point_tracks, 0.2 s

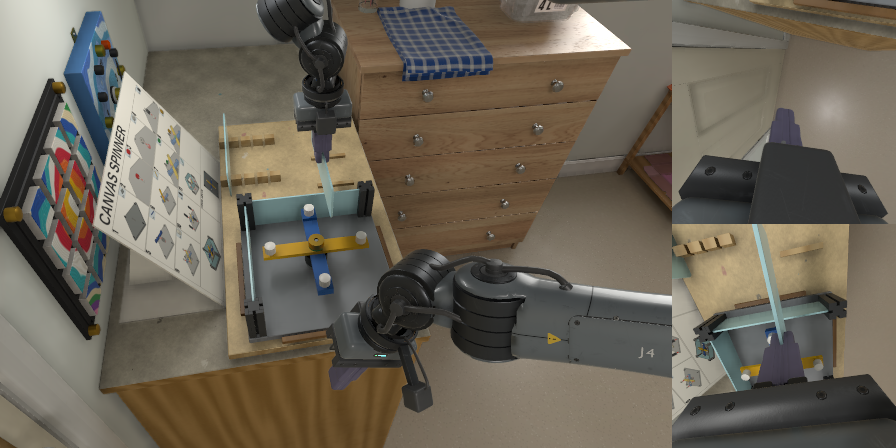R -27 -133 879, -4 67 74, 98 -12 15, 3. L 5 207 630, -40 66 64, 89 14 43, 0. Base. Camera 1572, 4 -67 -74
0: (321.7, 97.7, 0.790)
1: (314.7, 153.3, 0.877)
2: (326.5, 152.2, 0.881)
10: (379.2, 329.9, 0.554)
11: (344.8, 375.2, 0.635)
12: (331.7, 375.3, 0.626)
base: (0.000, 0.000, 0.000)

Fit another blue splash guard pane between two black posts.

0: (344.2, 105.9, 0.760)
1: (335.5, 162.4, 0.848)
2: (346.2, 161.3, 0.851)
10: (379.2, 330.1, 0.554)
11: (344.8, 375.4, 0.634)
12: (331.7, 375.5, 0.626)
